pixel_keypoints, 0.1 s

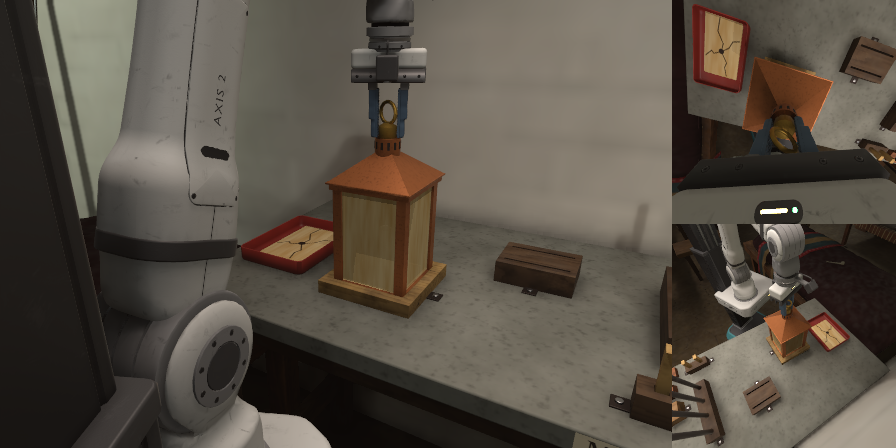R 82 -151 775, 2 93 36, 98 5 -17, 30. Camera 1137, -1 -93 -36

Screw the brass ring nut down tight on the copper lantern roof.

R552239501544358499557359503
